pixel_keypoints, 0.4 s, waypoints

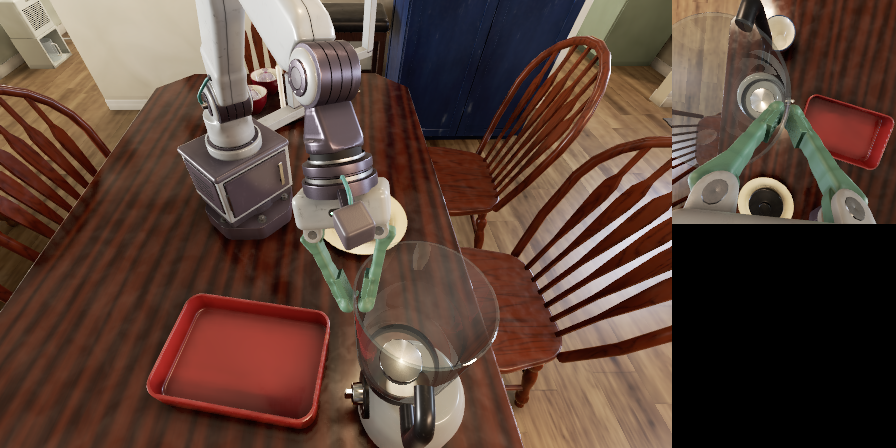R 22 77 352, 14 92 37, -98 7 21, 2. Camera 676, 0 -65 -76

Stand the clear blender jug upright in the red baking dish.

R430395624438550600427544609
